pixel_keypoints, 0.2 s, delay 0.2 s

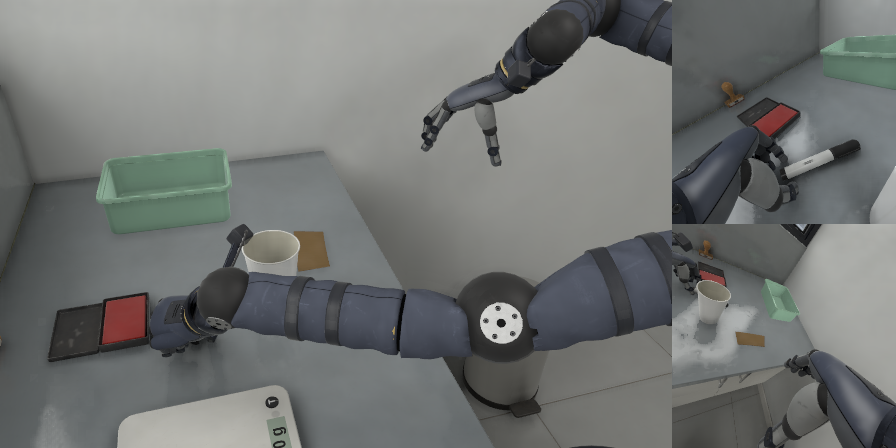R 206 -120 909, -1 83 55, -87 -28 41, 96, tips 15 -12 123, 21 106 124, 4 106 125, -13 107 122, -28 104 102. L -215 168 846, 7 54 84, 98 11 -15, 18, tips 15 -24 125, 15 -70 126, 6 -44 74, -10 -40 66, -21 -39 60. Camera 1486, 1 -83 -55

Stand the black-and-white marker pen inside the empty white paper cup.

R633284500 L335614502368664502351661501t500493500i500508500m500500500l500500500
